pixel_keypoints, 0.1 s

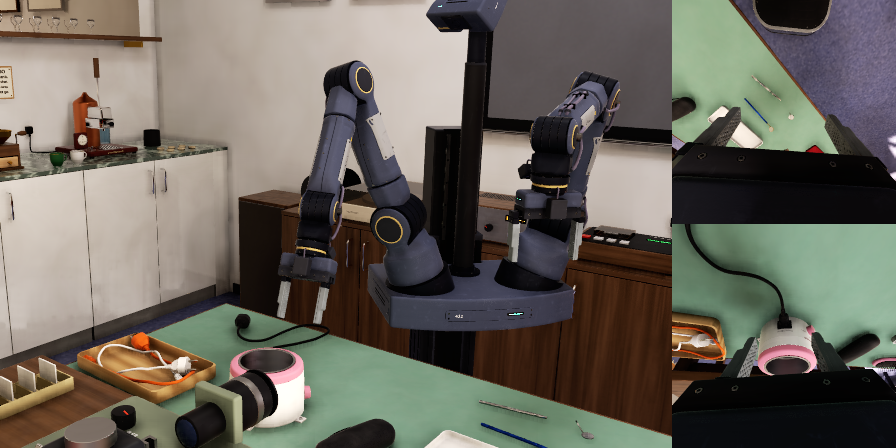R -74 186 1418, -17 97 -16, 93 11 -34, 70. L 391 56 1312, -2 97 24, 99 -2 16, 110. Camera 657, 2 -97 -24

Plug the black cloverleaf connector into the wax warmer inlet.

done
